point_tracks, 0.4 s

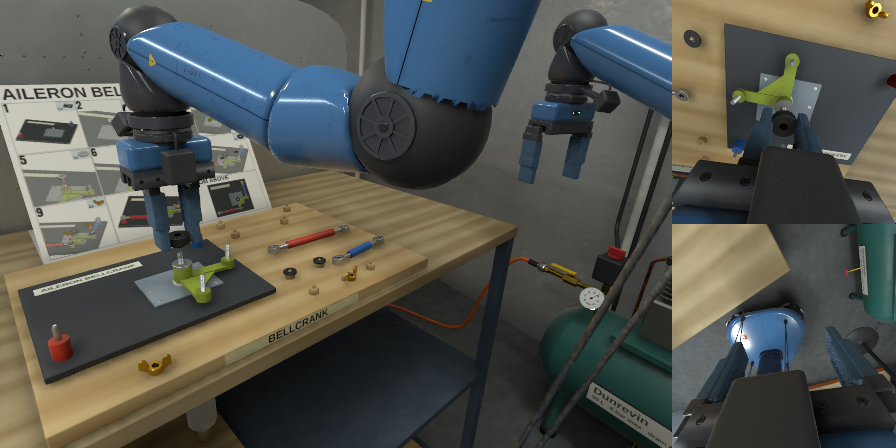R 383 -91 724, -2 93 37, 94 -11 33, 94. L -202 14 517, -2 93 37, -75 23 -62, 28. Camera 308, 2 -93 -37
0: (563.9, 102.6, 0.680)
1: (523.8, 174.6, 0.705)
2: (572.2, 170.0, 0.743)
10: (163.7, 140.0, 0.473)
11: (157.4, 239.2, 0.502)
12: (194.9, 229.7, 0.532)

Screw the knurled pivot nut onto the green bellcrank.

0: (564.1, 102.6, 0.680)
1: (523.9, 174.6, 0.705)
2: (572.4, 170.0, 0.743)
10: (165.1, 146.9, 0.475)
11: (170.1, 242.1, 0.514)
12: (185.5, 238.1, 0.526)
